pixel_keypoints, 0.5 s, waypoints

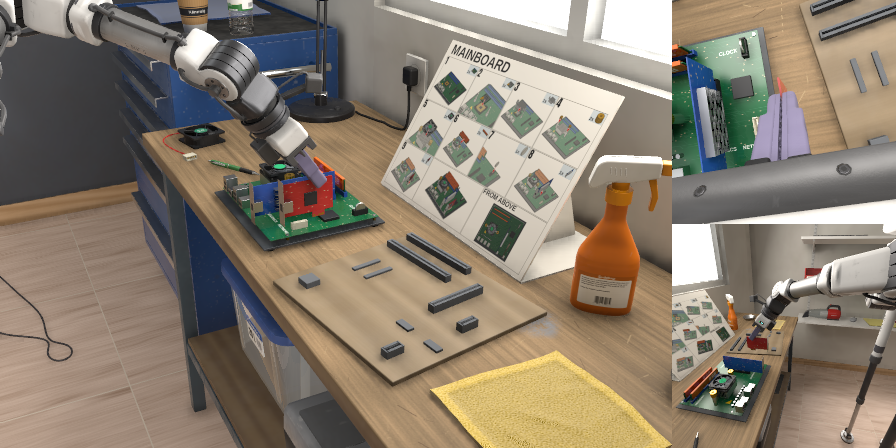R -30 -72 1136, 52 62 59, 45 38 -80, 0. Base. Camera 1363, -1 -90 -44

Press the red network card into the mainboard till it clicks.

R417356543458430539461436542 B500500500
